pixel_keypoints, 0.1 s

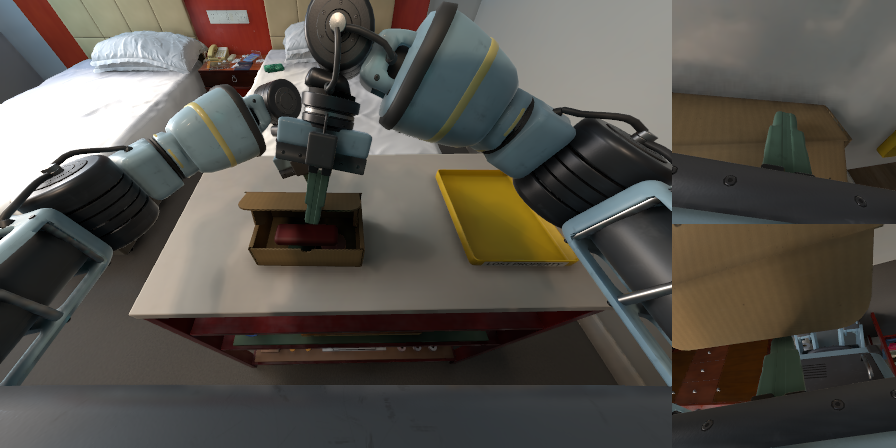R -33 -15 334, -19 89 41, 98 18 5, 0. L -39 -73 549, 34 73 60, 94 -25 -22, 0. Base. Head 0 52. Camera 1273, 0 -62 -78

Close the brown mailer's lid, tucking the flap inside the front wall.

R490362533469486528485490529 L464386498490453498482457498 B500500500 E501500
